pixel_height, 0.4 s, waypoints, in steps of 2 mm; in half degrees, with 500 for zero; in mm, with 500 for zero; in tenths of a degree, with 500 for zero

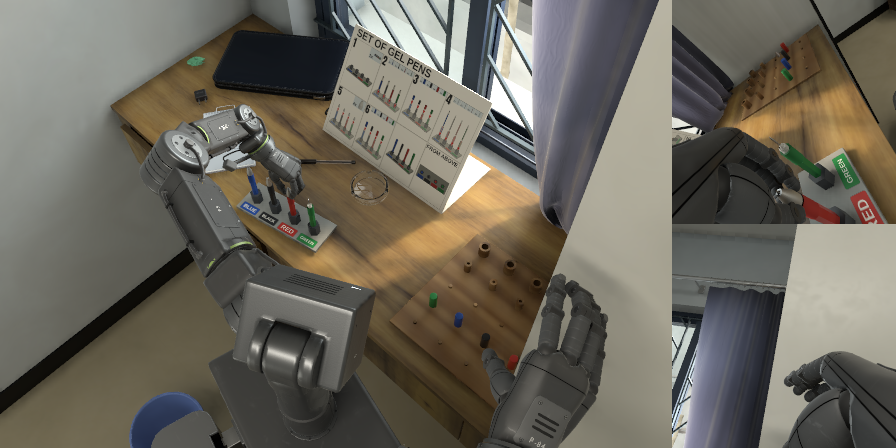R 125 525 250, 10 42 90, 58 -76 30, 81, tips 13 -10 103, 18 89 104, 3 90 105, -11 90 102, -24 88 86. L -205 1158 905, 0 100 0, -92 0 40, 8, tips 13 -29 105, 20 -51 106, 5 -49 106, -8 -34 52, -18 -33 47. Base. Camera 2165, -7 82 57, 100 8 0

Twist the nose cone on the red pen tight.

R523325820500500500500t500500500 L288191504500415500510t500506500i500494500m500494500r500500500l500500500 B500500500
